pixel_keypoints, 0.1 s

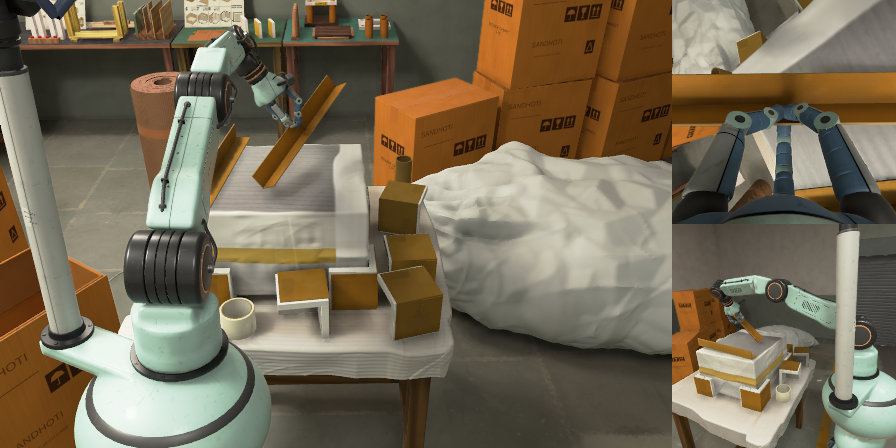R -106 -265 1595, 58 67 46, -73 68 -8, 0, tips 0 -7 146, 6 3 145, -9 5 146. Base. Camera 884, -1 -84 -54

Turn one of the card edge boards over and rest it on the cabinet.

R428306510464348510455364505t500519488i476487481m526485480 B500500500
